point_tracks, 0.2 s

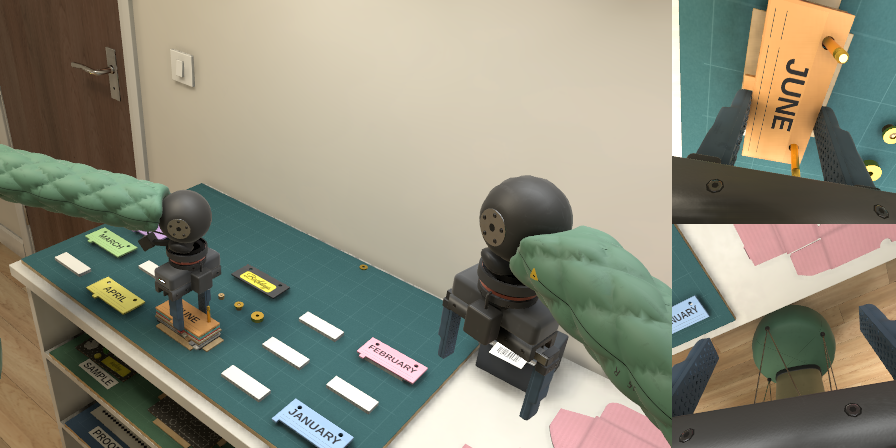R 174 175 736, -6 86 51, 64 43 -64, 110. L -264 166 1162, -6 86 51, 62 -37 70, 49. Camera 1606, 6 -86 -51
0: (506.3, 290.7, 0.675)
1: (443.4, 343.5, 0.778)
2: (532.6, 408.7, 0.695)
10: (186.8, 259.5, 1.101)
11: (204.8, 305.5, 1.186)
12: (175.4, 323.1, 1.138)

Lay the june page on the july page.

0: (506.4, 290.8, 0.675)
1: (443.5, 343.6, 0.778)
2: (532.8, 408.8, 0.695)
10: (187.0, 259.5, 1.101)
11: (209.2, 302.9, 1.193)
12: (170.9, 325.9, 1.131)
